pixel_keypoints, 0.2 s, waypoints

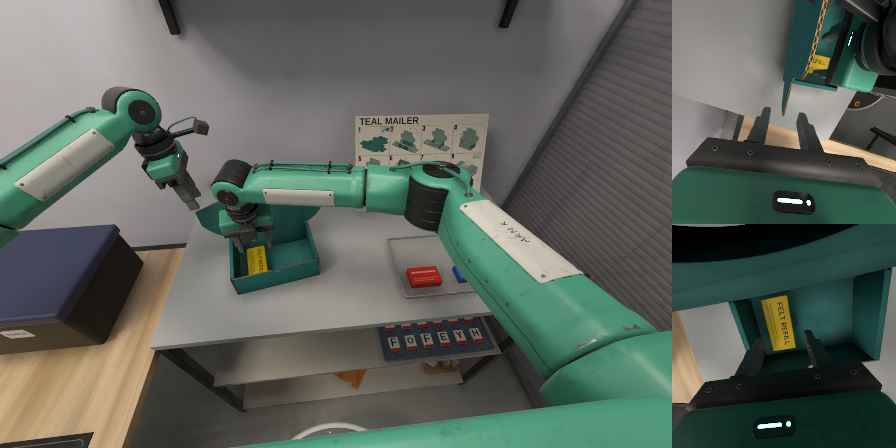R -205 52 680, -5 63 78, 96 -18 21, 59. L -332 -59 623, 15 69 70, 29 65 -70, 39. Base. Head -6 46. Camera 626, 0 -69 -72

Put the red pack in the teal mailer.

R428476470419528475452519474 L327393501357472500359450500 B500500500 E501500
